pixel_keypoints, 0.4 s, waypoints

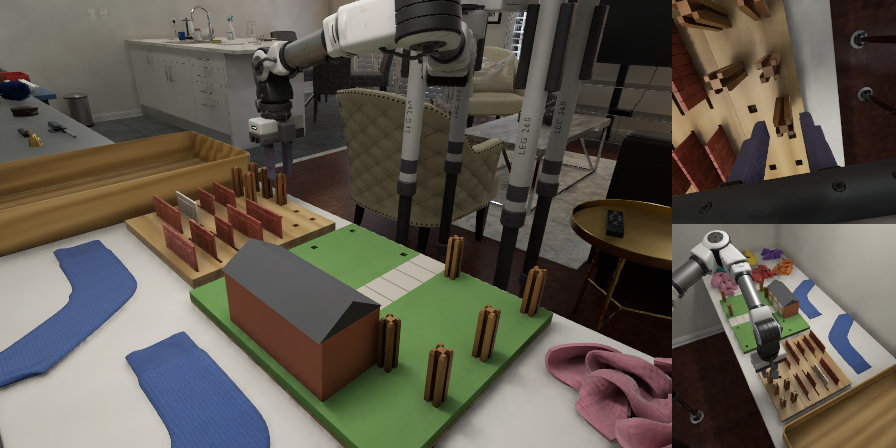R -125 -116 950, 0 90 43, 73 -29 62, 32. Base. Camera 406, 0 -90 -43

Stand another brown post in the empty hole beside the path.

R440350507
